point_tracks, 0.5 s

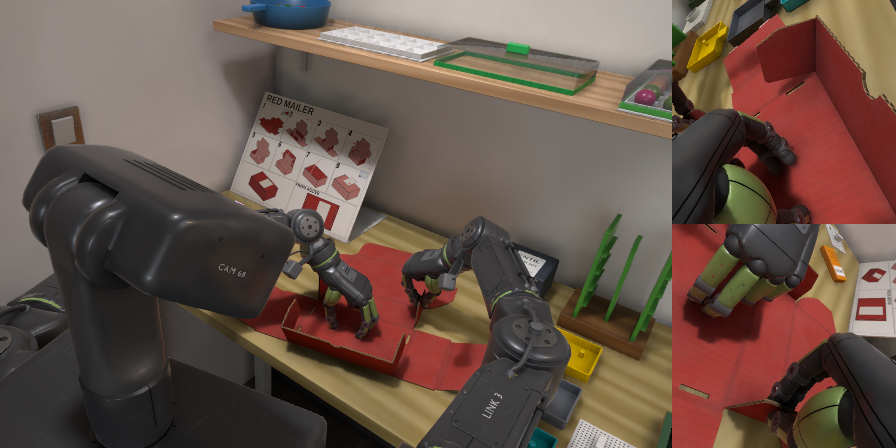R 168 153 1077, 5 78 63, -82 -32 47, 0, tips 15 39 123, 23 49 124, 7 53 124, -10 41 59, -21 40 53. L 22 201 1051, -6 86 50, -95 -20 23, 36, tips 15 -21 125, 24 -73 126, 6 -73 125, -10 -40 66, -21 -39 60. Base. Camera 715, 6 -86 -50
0: (422.1, 255.2, 1.002)
1: (423.6, 301.6, 1.072)
2: (414.7, 297.7, 1.082)
3: (0.015, 0.039, 0.123)
4: (0.023, 0.049, 0.124)
5: (0.007, 0.053, 0.124)
6: (-0.010, 0.041, 0.059)
7: (-0.021, 0.040, 0.053)
10: (350.8, 275.7, 0.991)
11: (332.4, 322.3, 1.057)
12: (360.1, 329.3, 1.044)
13: (0.015, -0.021, 0.125)
14: (0.024, -0.073, 0.126)
15: (0.006, -0.073, 0.125)
16: (-0.010, -0.040, 0.066)
17: (-0.021, -0.039, 0.060)
base: (0.000, 0.000, 0.000)

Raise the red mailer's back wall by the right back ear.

0: (416.8, 261.2, 0.973)
1: (421.7, 304.8, 1.049)
2: (412.6, 300.8, 1.059)
3: (0.020, 0.068, 0.107)
4: (0.019, 0.035, 0.117)
5: (0.005, 0.038, 0.115)
6: (-0.010, 0.042, 0.057)
7: (-0.021, 0.041, 0.052)
10: (350.2, 284.5, 1.000)
11: (328.7, 328.8, 1.067)
12: (357.9, 337.3, 1.054)
13: (0.014, -0.020, 0.124)
14: (0.024, -0.079, 0.127)
15: (0.007, -0.074, 0.126)
16: (-0.010, -0.040, 0.067)
